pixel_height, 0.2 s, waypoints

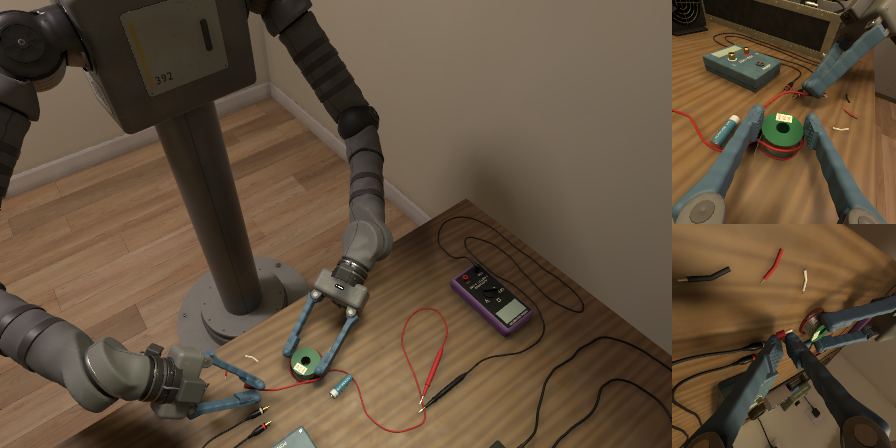R -150 760 289, 71 68 17, 29 -50 81, 4. L -62 760 346, -47 34 -81, -86 0 50, 52. Camera 798, -1 75 66, 100 1 0

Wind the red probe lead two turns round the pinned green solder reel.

R252390037532531505496 L305357038500500500499
